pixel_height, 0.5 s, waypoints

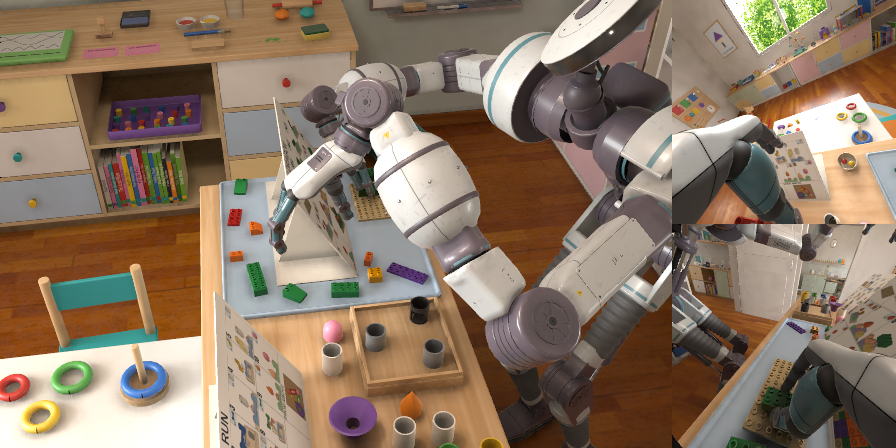R 64 1218 1666, 40 92 5, 15 -1 -99, 14, tips 24 34 153, 23 81 155, 9 56 79. L -57 868 1070, 0 100 0, 85 0 52, 119, tips 22 14 152, 30 -130 154, 6 -130 154. Camera 1255, -1 63 78, 100 2 0

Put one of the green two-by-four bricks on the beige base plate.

R367181050501501500509t500492500i499508499m500499504 L312224388500500500500
